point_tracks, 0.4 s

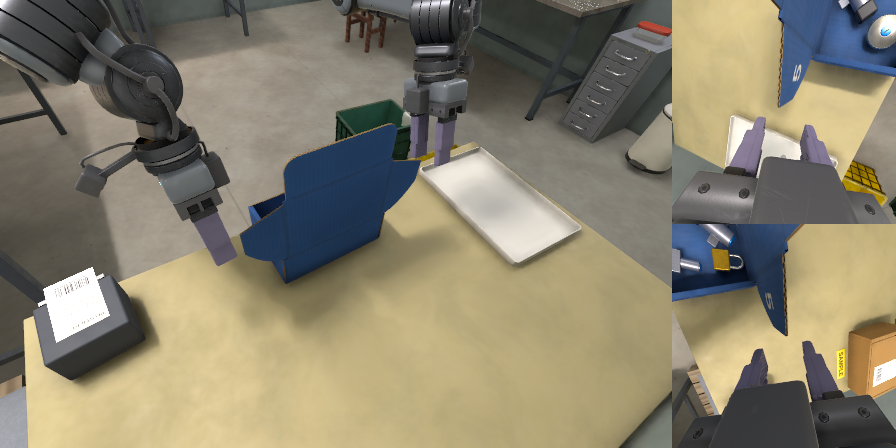R -159 26 467, 20 80 56, 53 40 -75, 44. L 167 -124 613, 8 86 51, -52 -40 76, 44. Base. Camera 555, 4 -65 -76
0: (175.8, 162.4, 0.399)
1: (210.6, 232.7, 0.491)
2: (223.6, 253.9, 0.443)
10: (433.6, 79.7, 0.552)
11: (416.8, 148.1, 0.637)
12: (443.4, 157.0, 0.589)
base: (0.000, 0.000, 0.000)

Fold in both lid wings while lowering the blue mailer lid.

0: (196.2, 154.9, 0.409)
1: (226.6, 225.3, 0.501)
2: (240.7, 245.4, 0.452)
10: (423.0, 83.4, 0.542)
11: (407.4, 152.4, 0.628)
12: (433.6, 161.7, 0.579)
